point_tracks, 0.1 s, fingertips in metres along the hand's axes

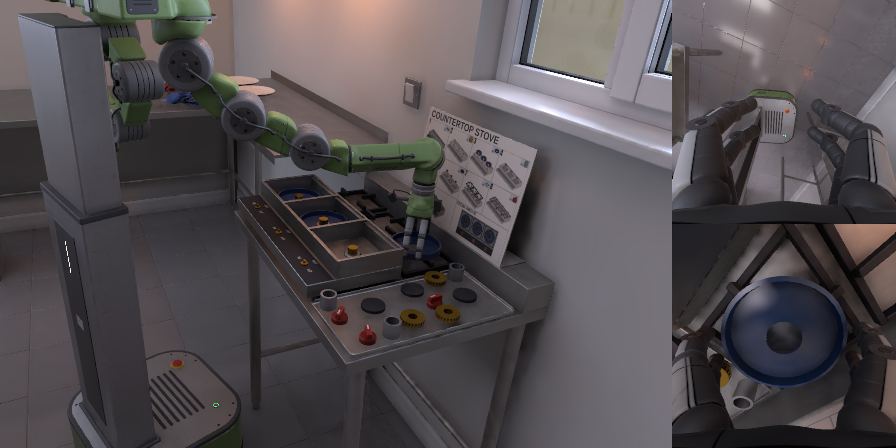R 219 52 1493, -6 90 43, 28 -40 87, 126, tips 18 -83 141, 18 83 142, -18 83 141, -18 -83 141. L -783 -228 1793, -5 90 43, 69 -28 67, 60, tips 18 38 147, 18 -38 146, -18 -38 146, -18 38 146. Base. Camera 728, 5 -90 -43
0: (420.3, 201.7, 1.442)
1: (410.7, 253.8, 1.430)
2: (418.7, 230.8, 1.557)
3 thumb: (0.018, -0.083, 0.141)
4 index: (0.018, 0.083, 0.142)
5 middle: (-0.018, 0.083, 0.141)
6 ring: (-0.018, -0.083, 0.141)
10: (92.3, 118.1, 1.741)
11: (109.2, 151.6, 1.819)
12: (85.4, 156.3, 1.766)
13 thumb: (0.018, 0.038, 0.147)
14 index: (0.018, -0.038, 0.146)
15 middle: (-0.018, -0.038, 0.146)
16 ring: (-0.018, 0.038, 0.146)
base: (0.000, 0.000, 0.000)

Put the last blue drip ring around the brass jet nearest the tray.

0: (420.0, 203.4, 1.445)
1: (410.7, 255.5, 1.433)
2: (418.6, 232.3, 1.560)
4 index: (0.018, 0.083, 0.141)
10: (92.1, 118.1, 1.741)
11: (109.1, 151.6, 1.819)
12: (85.2, 156.4, 1.766)
14 index: (0.018, -0.039, 0.147)
15 middle: (-0.018, -0.039, 0.147)
16 ring: (-0.018, 0.039, 0.147)
